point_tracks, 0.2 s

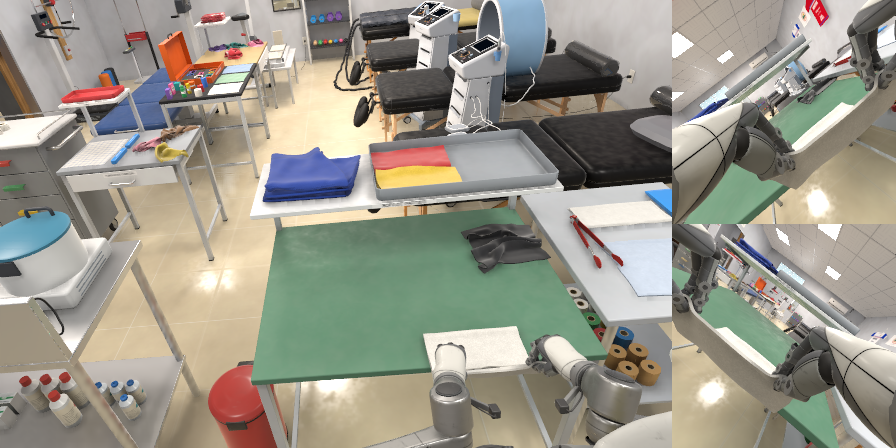R 480 335 1047, -1 50 87, -25 -84 48, 0, tips 17 44 134, 27 56 136, 8 56 136, -11 51 132. L 285 353 1055, 18 48 86, -12 88 -46, 0, tips 17 -39 135, 25 -53 135, 5 -57 137, -11 -51 132. Base. Camera 1028, -10 -81 -57
0: (557.1, 349.9, 0.943)
1: (536.3, 366.1, 1.042)
2: (532.4, 357.9, 1.052)
3: (0.017, 0.044, 0.134)
4: (0.027, 0.056, 0.136)
5: (0.008, 0.056, 0.136)
6: (-0.011, 0.051, 0.132)
10: (455.6, 357.9, 0.952)
11: (452.5, 372.6, 1.050)
12: (452.4, 364.1, 1.059)
13: (0.017, -0.039, 0.135)
14: (0.025, -0.053, 0.135)
15: (0.005, -0.057, 0.137)
16: (-0.011, -0.051, 0.132)
base: (0.000, 0.000, 0.000)

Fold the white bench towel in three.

0: (553.0, 339.0, 0.956)
1: (534.7, 359.1, 1.051)
2: (530.6, 351.1, 1.062)
3: (0.022, 0.081, 0.115)
4: (0.019, 0.032, 0.125)
5: (0.005, 0.043, 0.129)
6: (-0.011, 0.052, 0.131)
10: (453.2, 347.0, 0.965)
11: (450.4, 365.6, 1.059)
12: (450.3, 357.3, 1.070)
13: (0.021, -0.078, 0.115)
14: (0.019, -0.032, 0.125)
15: (0.006, -0.043, 0.129)
